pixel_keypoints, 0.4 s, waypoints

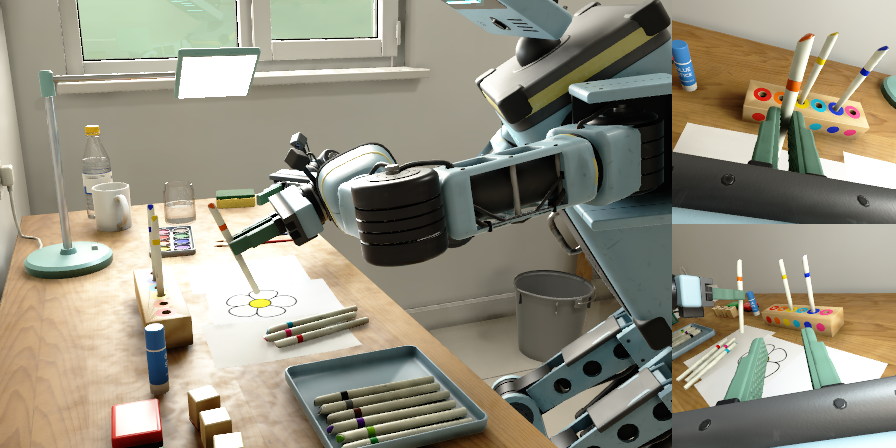R -118 -45 1290, -49 31 -81, -87 -13 48, 34. L -146 29 1039, -88 47 -12, -28 -31 91, 10. Base. Camera 461, -1 -96 -29

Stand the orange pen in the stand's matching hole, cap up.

R469437500 L460503498380509486380515493 B500500500
